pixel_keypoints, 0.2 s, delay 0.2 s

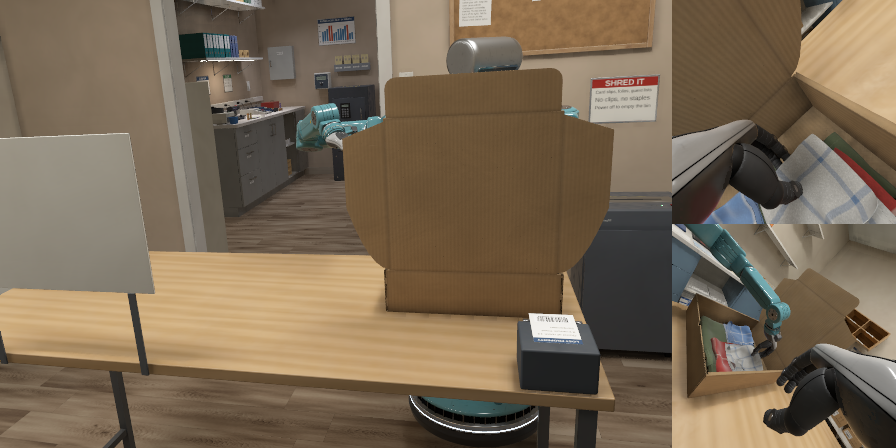R 53 -123 1531, 17 99 2, 37 -4 -93, 36, tips 15 22 124, 21 72 125, 4 72 125. L 245 110 1319, 11 88 46, 22 -47 85, 26, tips 15 -27 124, 21 -67 125, 4 -67 125. Base. Camera 536, -7 -96 -27

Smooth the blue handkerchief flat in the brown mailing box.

R511366500513433502523429497t500500500i500500500m500500500 L602493491604552496601571487t500508500i500492500m500491500 B500500500
